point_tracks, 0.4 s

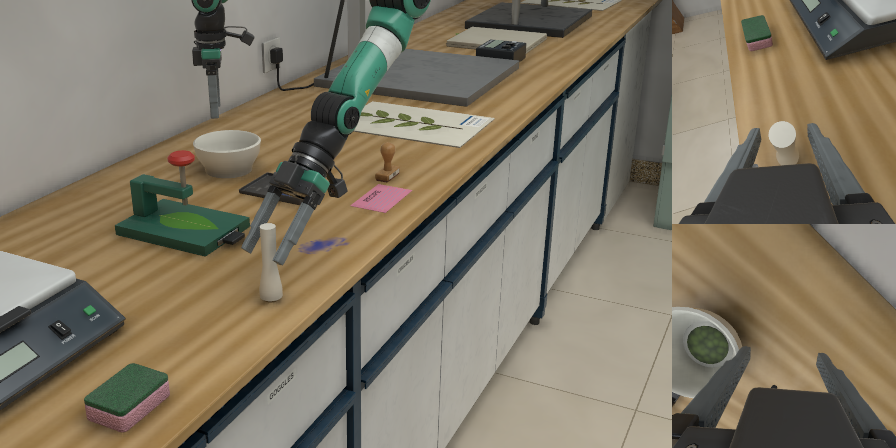R -271 -263 2000, 1 91 41, -8 -41 91, 80. L -108 40 1355, -44 88 -19, -76 -25 60, 56. Base. Camera 679, -1 -91 -41
0: (210.7, 53.0, 1.951)
1: (213.5, 112.5, 1.955)
2: (215.3, 99.7, 2.046)
10: (299.3, 180.8, 1.379)
11: (246.4, 242.6, 1.378)
12: (282.1, 256.0, 1.333)
base: (0.000, 0.000, 0.000)

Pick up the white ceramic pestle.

0: (210.8, 53.0, 1.951)
1: (213.7, 112.5, 1.955)
2: (215.5, 99.6, 2.046)
10: (297.7, 184.7, 1.377)
11: (244.9, 246.7, 1.377)
12: (280.6, 260.3, 1.332)
